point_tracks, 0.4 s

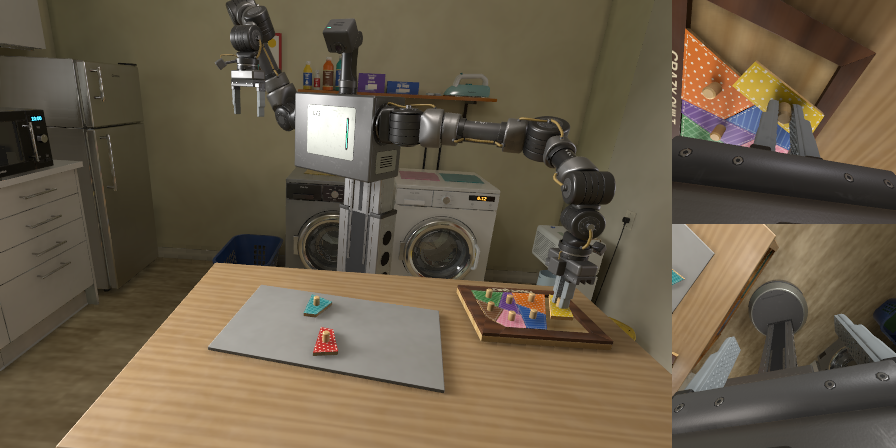R -273 -352 1215, -5 95 32, -75 -25 62, 110. L 556 190 959, -5 95 32, 13 33 -94, 14. Base. Camera 543, 5 -95 -32
0: (246.7, 69.3, 1.176)
1: (260.9, 111.9, 1.174)
2: (235.5, 109.1, 1.255)
10: (571.7, 255.3, 0.920)
11: (564.7, 303.6, 0.943)
12: (555.3, 296.4, 0.975)
base: (0.000, 0.000, 0.000)

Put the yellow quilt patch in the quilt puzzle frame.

0: (246.6, 69.3, 1.176)
1: (260.8, 111.9, 1.175)
2: (235.4, 109.1, 1.255)
10: (571.0, 258.8, 0.923)
11: (562.0, 305.3, 0.952)
12: (556.4, 301.1, 0.972)
